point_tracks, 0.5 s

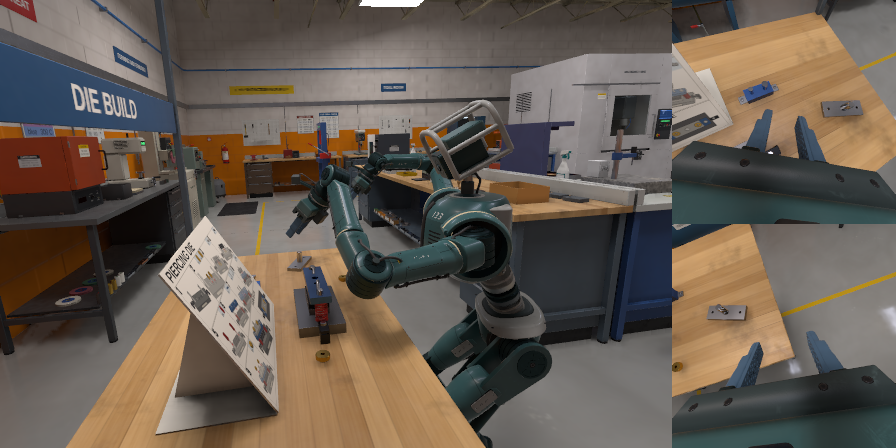R 38 -84 1483, -61 78 17, -3 -23 97, 62. L -120 21 1069, -57 68 46, 46 -21 87, 33. Base. Camera 445, -4 -97 -23
0: (362.8, 178.4, 1.463)
1: (344.9, 204.1, 1.444)
2: (343.8, 200.4, 1.523)
10: (316.2, 200.9, 1.014)
11: (298.6, 228.1, 1.092)
12: (288.6, 232.2, 1.047)
base: (0.000, 0.000, 0.000)

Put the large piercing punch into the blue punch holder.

0: (362.7, 178.4, 1.462)
1: (344.8, 204.1, 1.443)
2: (343.7, 200.4, 1.522)
10: (316.2, 201.0, 1.013)
11: (298.6, 228.2, 1.092)
12: (288.5, 232.4, 1.046)
base: (-0.022, -0.018, -0.120)
